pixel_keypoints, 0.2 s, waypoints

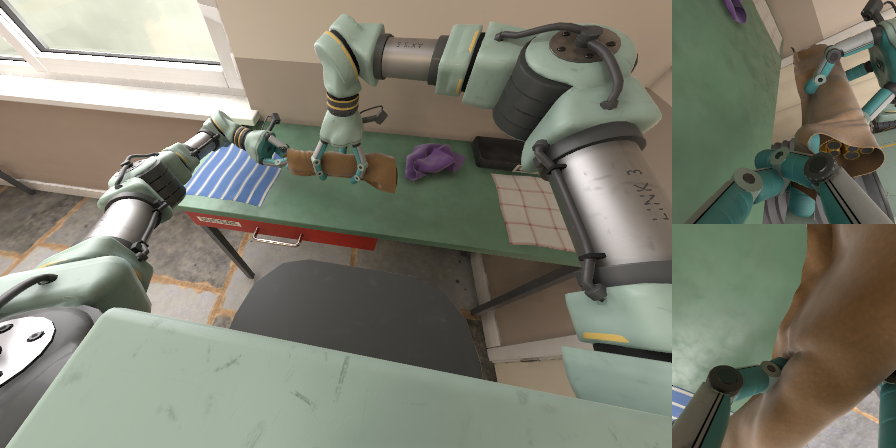R 13 -138 553, 0 56 83, -16 82 -55, 48, tips 0 -2 144, 35 30 146, -38 29 147. L -102 -167 605, 91 41 -9, 18 -57 -80, 29, tips 0 -18 135, -27 -1 129, 3 22 135. Base. Head 10 56. Camera 1247, 0 -56 -83

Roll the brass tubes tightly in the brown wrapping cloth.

R506346494507400499502431492t500519486i501490500m502491500 L422381502461398511460415494t500517506i518503507m504486500 B500500500
